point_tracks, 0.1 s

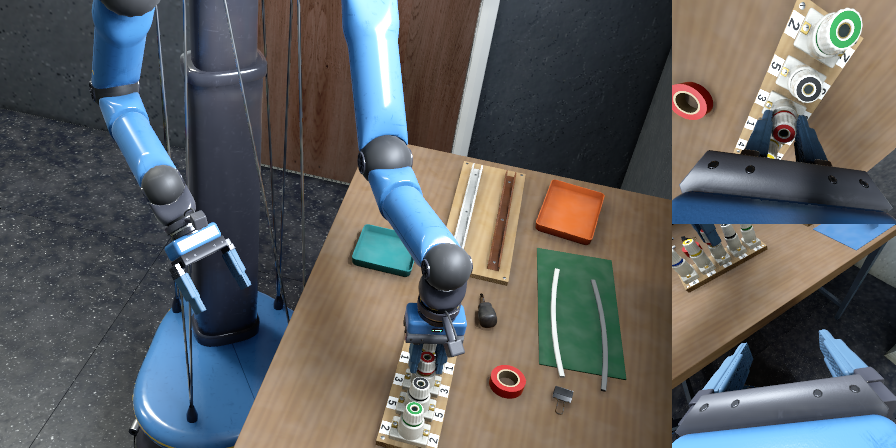R -208 127 1535, 47 88 0, -70 38 -60, 94. L 155 240 1457, -8 78 63, -100 -5 -7, 33. Base. Camera 1959, 8 -77 -63
0: (188.8, 234.7, 1.535)
1: (244.3, 279.8, 1.569)
2: (195.0, 306.8, 1.501)
10: (435.8, 312.9, 1.382)
11: (409.9, 361.8, 1.455)
12: (440.2, 362.9, 1.458)
base: (0.000, 0.000, 0.000)

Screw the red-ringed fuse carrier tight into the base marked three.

0: (188.8, 234.7, 1.535)
1: (244.3, 279.7, 1.569)
2: (195.0, 306.8, 1.501)
10: (435.9, 312.9, 1.381)
11: (419.6, 360.5, 1.459)
12: (430.7, 364.2, 1.454)
